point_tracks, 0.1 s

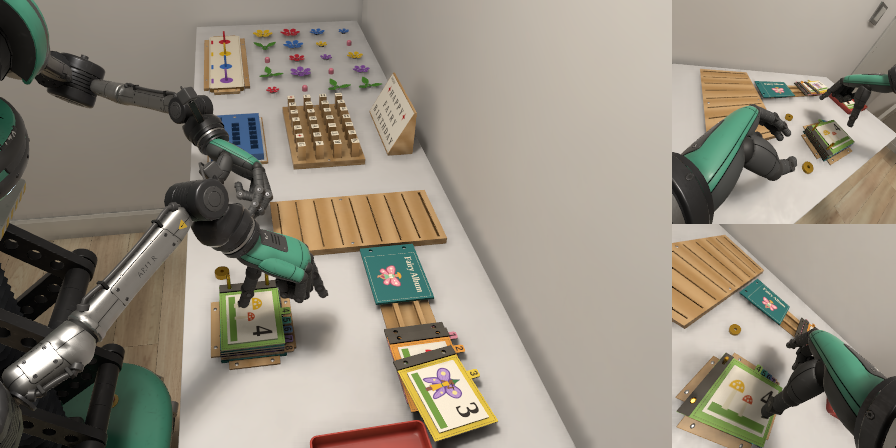R -75 104 894, -3 78 62, 98 -10 17, 71, tips 15 -12 123, 15 104 124, 6 43 74, -10 40 66, -21 39 59. L -168 -24 1053, -4 96 -29, -100 -4 1, 33, tips 15 -23 124, 24 -71 126, 7 -71 125, -10 -41 66, -22 -39 60. Base. Camera 719, 2 -78 -62
0: (281.4, 230.9, 0.820)
1: (252.4, 298.5, 0.887)
2: (314.3, 291.0, 0.902)
3: (0.015, -0.012, 0.123)
4: (0.015, 0.104, 0.124)
5: (0.006, 0.043, 0.074)
6: (-0.010, 0.040, 0.066)
7: (-0.021, 0.039, 0.059)
10: (242.5, 144.6, 1.087)
11: (221.2, 208.4, 1.053)
12: (252.2, 209.6, 1.052)
13: (0.015, -0.023, 0.124)
14: (0.024, -0.071, 0.126)
15: (0.007, -0.071, 0.125)
16: (-0.010, -0.041, 0.066)
17: (-0.022, -0.039, 0.060)
base: (0.000, 0.000, 0.000)

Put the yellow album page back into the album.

0: (318.1, 240.8, 0.804)
1: (286.6, 309.8, 0.870)
2: (348.7, 300.2, 0.887)
4: (0.015, 0.105, 0.124)
6: (-0.010, 0.041, 0.065)
10: (242.5, 144.8, 1.088)
11: (221.0, 208.6, 1.053)
12: (252.3, 209.8, 1.052)
13: (0.015, -0.022, 0.125)
15: (0.007, -0.072, 0.125)
16: (-0.010, -0.040, 0.065)
17: (-0.021, -0.039, 0.060)
